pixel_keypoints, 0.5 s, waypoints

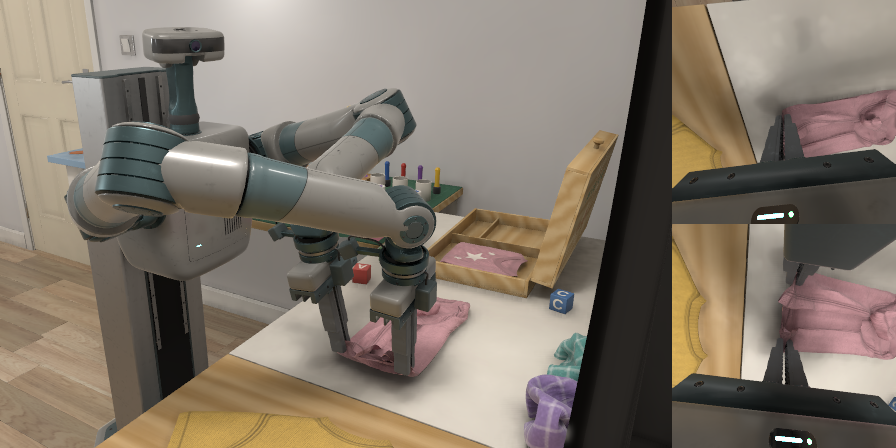R 107 217 920, 6 88 48, 51 -44 74, 5. L 7 196 977, 19 90 39, 50 -43 75, 4. Base. Camera 549, -1 -94 -33

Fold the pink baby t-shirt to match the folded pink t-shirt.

R573557501571659504576648500 L495533499513621499508631503 B500500500
